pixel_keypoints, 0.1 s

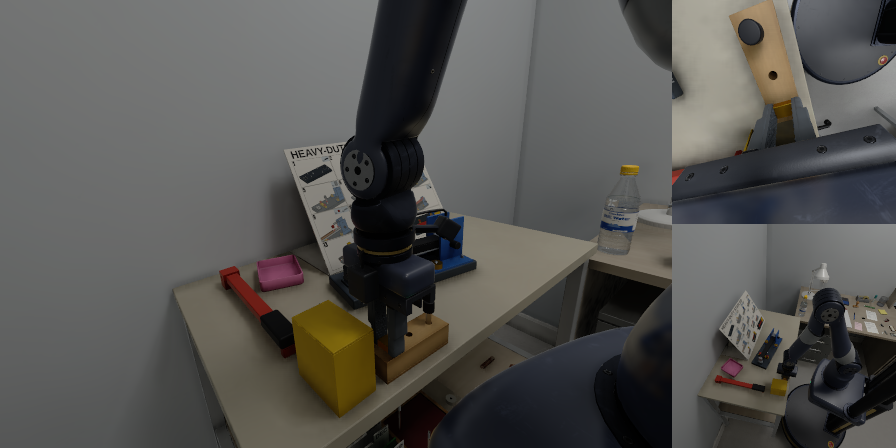R 66 148 403, 8 94 32, 57 22 -79, 21. Camera 318, -8 -95 -31

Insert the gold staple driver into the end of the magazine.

R546524488544649470555660510
